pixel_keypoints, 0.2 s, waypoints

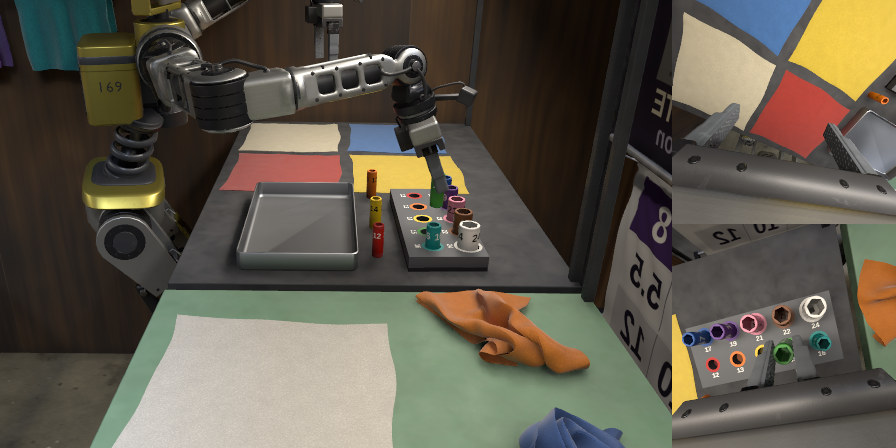R 177 -72 1079, 35 85 40, 0 42 -91, 23. L -24 -385 1460, -1 91 42, 27 41 -87, 110. Base. Camera 507, 1 -91 -42

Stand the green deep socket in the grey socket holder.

R574355507594447497596453516 L489169500 B500500500
